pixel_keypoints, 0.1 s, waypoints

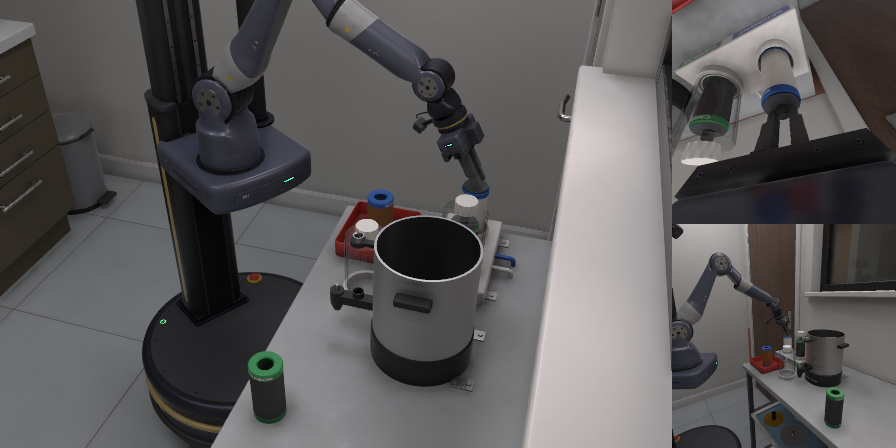R 288 -93 1463, 45 83 34, 41 -53 74, 16. Base. Camera 957, -1 -81 -59

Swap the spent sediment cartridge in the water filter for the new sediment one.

R617357502637439504640429500 B500500500
